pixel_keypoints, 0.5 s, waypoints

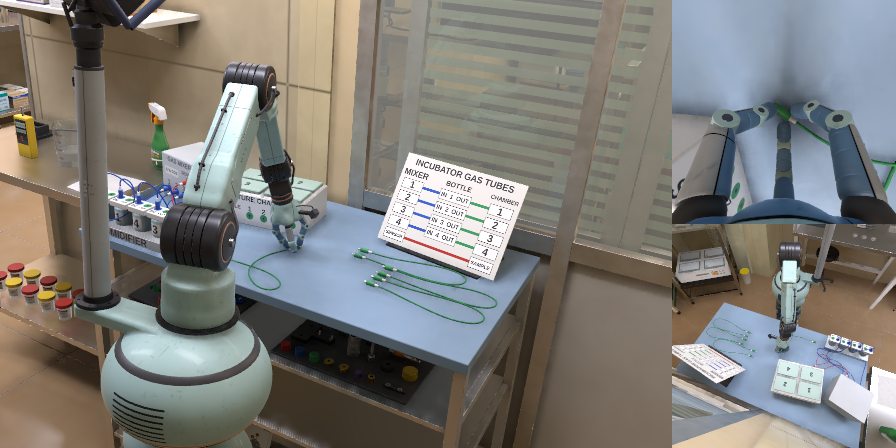R -120 58 1958, 16 83 54, -80 43 -42, 20, tips 0 -18 147, 15 9 146, -16 9 147. Base. Camera 897, 5 -91 -42

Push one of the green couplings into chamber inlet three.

R448478501463526501451536501t500501500i500500500m500500499 B500500500
